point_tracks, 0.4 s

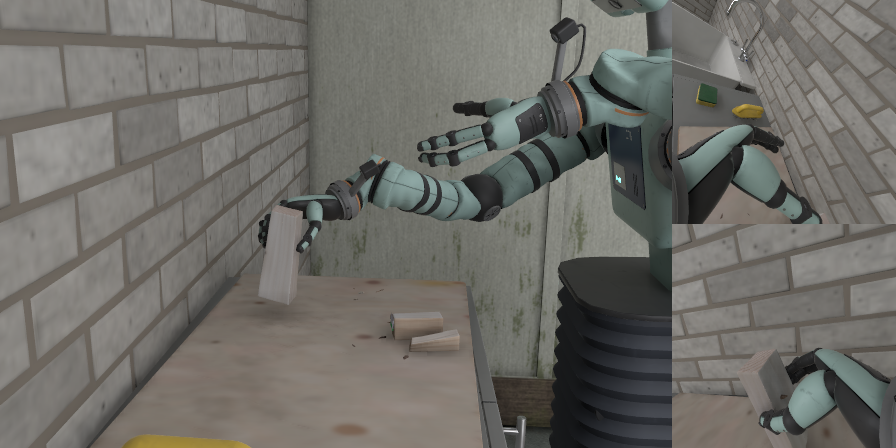R -78 26 1072, -32 71 -62, -95 -22 24, 40, tips 13 12 105, 18 64 105, 4 66 105. L 127 -112 838, -81 -3 59, 50 -58 64, 81, tips 13 10 103, 18 -89 104, 3 -89 105. Camera 411, 0 -97 -23
0: (310.4, 186.0, 1.147)
1: (301.5, 245.2, 1.065)
2: (264.0, 236.0, 1.079)
3: (0.013, 0.012, 0.105)
4: (0.018, 0.064, 0.105)
5: (0.004, 0.066, 0.105)
10: (543.8, 122.1, 0.766)
11: (459.9, 106.7, 0.870)
12: (425.5, 149.6, 0.805)
13: (0.013, 0.010, 0.103)
14: (0.018, -0.089, 0.104)
15: (0.003, -0.089, 0.105)

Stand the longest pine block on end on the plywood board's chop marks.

0: (315.9, 199.6, 1.154)
1: (295.4, 249.3, 1.063)
2: (269.3, 245.5, 1.083)
3: (0.015, 0.037, 0.098)
4: (0.017, 0.048, 0.102)
5: (0.004, 0.056, 0.103)
10: (544.0, 122.3, 0.766)
11: (460.1, 106.8, 0.870)
12: (425.6, 149.6, 0.805)
